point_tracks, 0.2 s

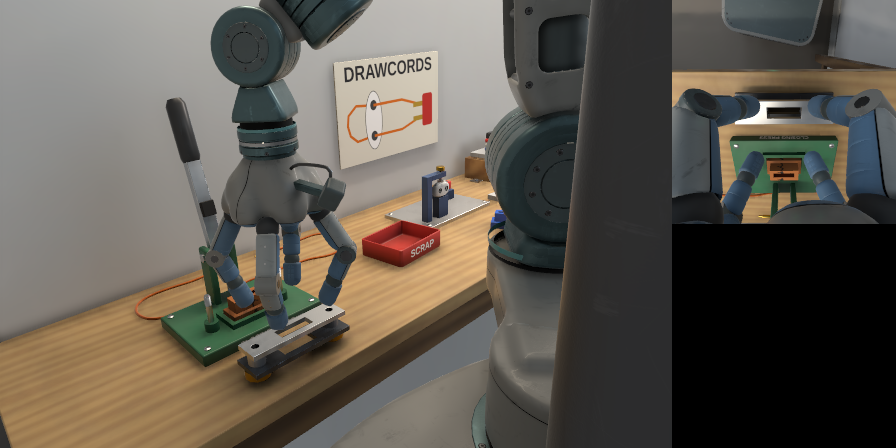R -57 76 563, 6 93 35, -100 3 9, 74, tips 0 -47 157, 46 0 157, 0 46 158, -46 0 157. Camera 1197, -7 -93 -35
0: (272.9, 188.8, 0.520)
1: (325.7, 290.2, 0.559)
2: (243.3, 291.7, 0.567)
3: (0.000, -0.047, 0.157)
4: (0.046, 0.000, 0.157)
5: (0.000, 0.046, 0.158)
6: (-0.046, 0.000, 0.157)

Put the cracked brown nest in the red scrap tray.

0: (249.2, 177.0, 0.548)
1: (301.2, 274.1, 0.587)
2: (223.5, 276.1, 0.595)
4: (0.047, 0.000, 0.157)
5: (0.000, 0.047, 0.158)
6: (-0.047, 0.000, 0.157)
